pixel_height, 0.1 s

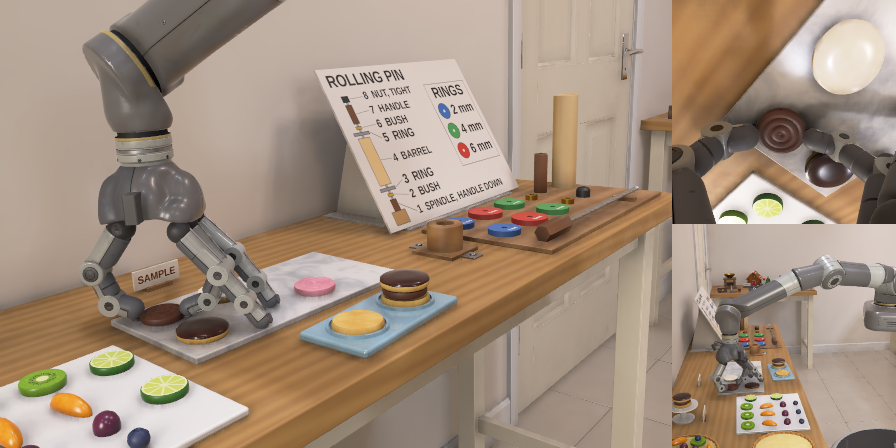R -210 278 734, 0 100 0, 100 0 -6, 41, tips 0 -36 159, 30 115 164, 0 28 159, -30 116 165. Camera 292, -1 24 97, 100 6 0

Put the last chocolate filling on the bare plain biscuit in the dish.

R164309019500500500496t500502499i500492505m500497500r500497502
